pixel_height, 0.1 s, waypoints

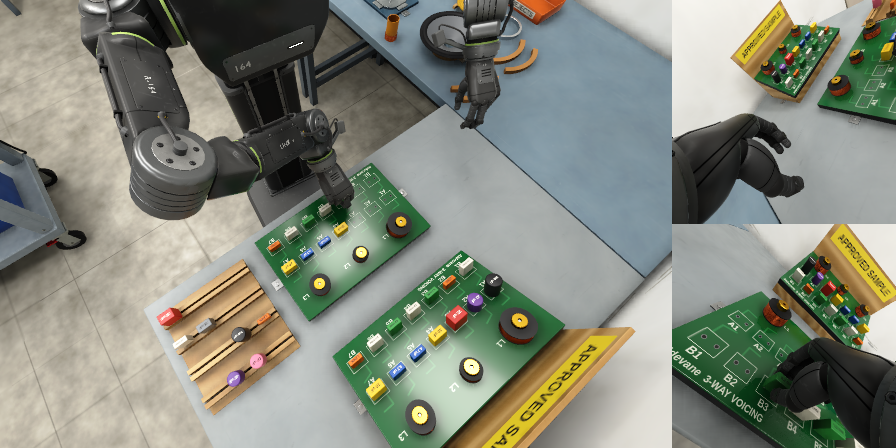R 1 675 323, 0 100 0, 60 0 -80, 7, tips 12 29 104, 20 48 105, 6 48 105, -8 35 47, -18 35 43. L 272 550 466, -1 100 0, -25 0 97, 39, tips 12 -14 105, 20 -65 106, 5 -65 105, -8 -33 56, -18 -32 50. Base. Camera 702, -2 94 35, 100 2 0

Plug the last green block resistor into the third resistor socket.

R341197023500500500493t503525489i498489495m499488494r500500500l500500500 L461114153500500500501t500501500i500500500m500499500l500500500 B500500500
